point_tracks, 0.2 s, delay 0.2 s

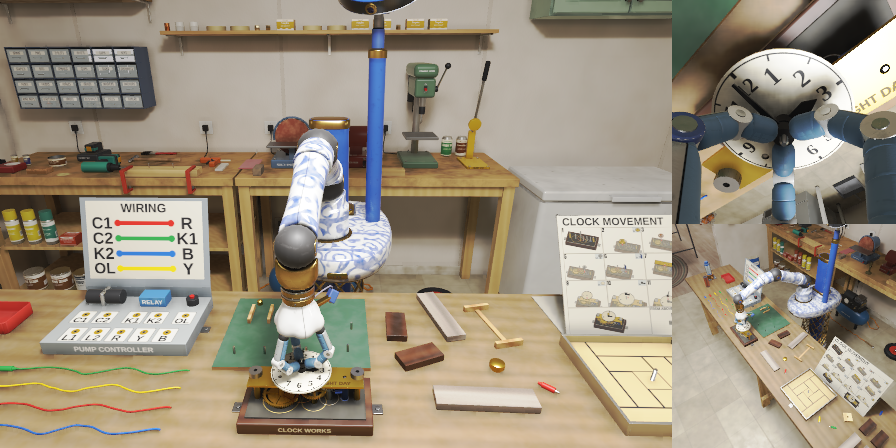R -66 271 811, 1 93 37, 31 35 -88, 12, tips 0 -14 131, 13 6 132, -12 6 132. Base. Camera 651, 0 -93 -38
0: (297.8, 311.5, 0.767)
1: (298.3, 359.7, 0.825)
2: (302.2, 370.4, 0.797)
3: (0.000, -0.014, 0.131)
4: (0.013, 0.006, 0.132)
5: (-0.012, 0.006, 0.132)
base: (0.000, 0.000, 0.000)

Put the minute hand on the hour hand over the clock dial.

0: (297.8, 311.3, 0.767)
1: (298.3, 359.8, 0.824)
2: (302.0, 369.9, 0.798)
5: (-0.012, 0.006, 0.133)
